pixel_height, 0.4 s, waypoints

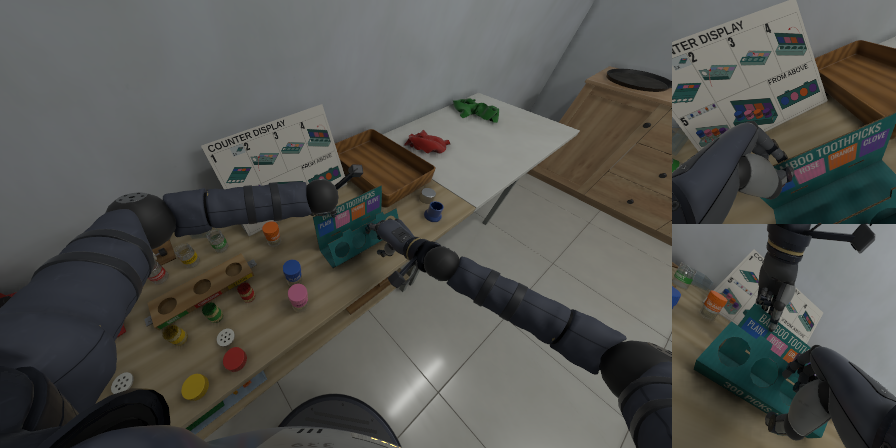R 111 582 434, -27 87 41, -48 -49 72, 35, tips 15 13 124, 15 81 125, 6 44 74, -10 40 66, -21 39 60. L -12 538 503, 33 93 15, 55 -6 -83, 0, tips 16 -42 122, 17 -52 125, 6 -45 63, -10 -43 55, -22 -42 51. Base. Camera 656, 0 76 65, 100 0 0

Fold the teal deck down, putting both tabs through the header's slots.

R367237058497500497501t500500500i500501501m500500499l500500500 L331213114499500500500t501477488i505527485m500500500r500500500l500500500 B500500500
